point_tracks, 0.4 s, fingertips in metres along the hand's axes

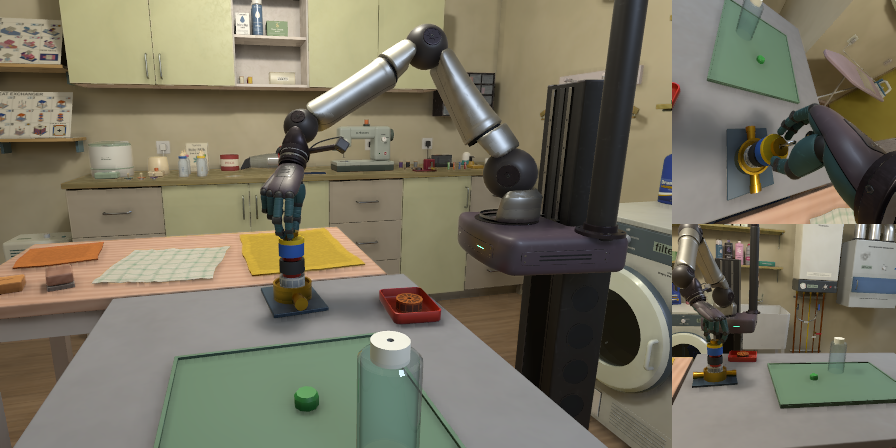R -93 13 890, 0 97 23, -27 22 -94, 35, tips 15 21 124, 23 72 125, 6 71 125, -10 40 66, -21 40 59. Base. Camera 1187, 0 -97 -22
0: (288.4, 170.8, 0.863)
1: (294.5, 226.1, 0.916)
2: (284.8, 232.3, 0.865)
3 thumb: (0.015, 0.021, 0.124)
4 index: (0.023, 0.072, 0.125)
5 middle: (0.006, 0.071, 0.125)
6 ring: (-0.010, 0.040, 0.066)
7 little: (-0.021, 0.040, 0.059)
base: (0.000, 0.000, 0.000)

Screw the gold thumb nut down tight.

0: (288.2, 170.9, 0.866)
1: (281.3, 227.0, 0.912)
2: (298.4, 231.4, 0.874)
3 thumb: (0.014, 0.021, 0.124)
5 middle: (0.006, 0.072, 0.125)
